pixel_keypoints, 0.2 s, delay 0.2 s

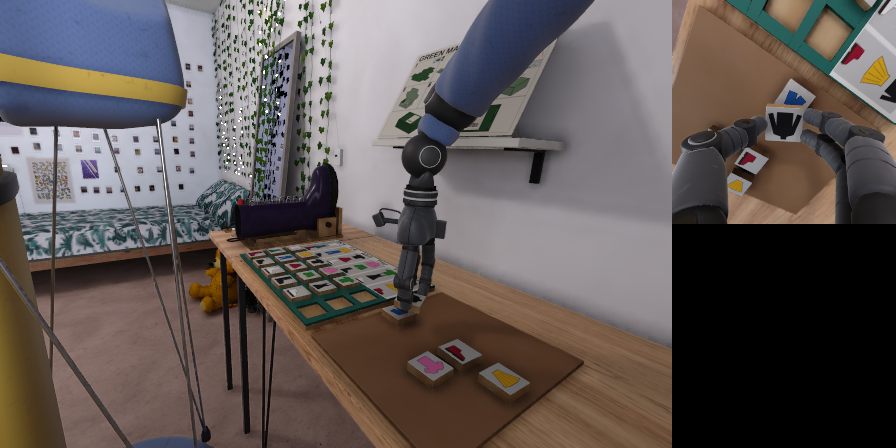R 146 137 601, -3 97 24, 48 -20 86, 44, tips 0 -33 176, 15 33 177, -15 33 178. Camera 1083, 4 -97 -23

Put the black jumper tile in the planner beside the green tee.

R554503580550592585551578567t500521494i500485496m500484496
